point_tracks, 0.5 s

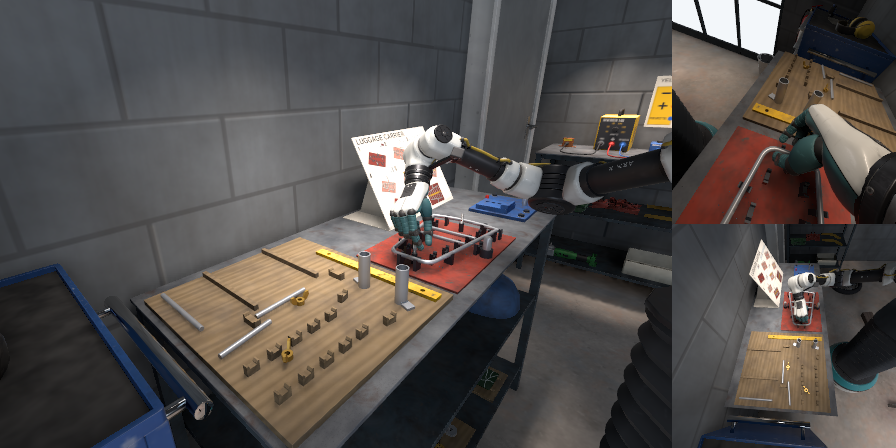R 197 41 774, 28 96 9, -71 27 -65, 8, tips 15 30 125, 15 63 126, 6 44 74, -10 40 66, -22 40 59. Base. Camera 393, -2 -93 -36
0: (408.8, 189.9, 0.764)
1: (426.2, 239.5, 0.783)
2: (419.4, 243.2, 0.765)
3: (0.015, 0.030, 0.125)
4: (0.015, 0.063, 0.126)
5: (0.006, 0.044, 0.074)
6: (-0.010, 0.040, 0.066)
7: (-0.022, 0.040, 0.059)
base: (0.000, 0.000, 0.000)

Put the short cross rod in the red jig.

0: (409.0, 189.8, 0.764)
1: (426.2, 239.4, 0.784)
2: (419.6, 243.0, 0.766)
3: (0.015, 0.031, 0.125)
5: (0.006, 0.043, 0.073)
6: (-0.010, 0.040, 0.065)
7: (-0.022, 0.040, 0.060)
base: (0.030, 0.057, 0.000)
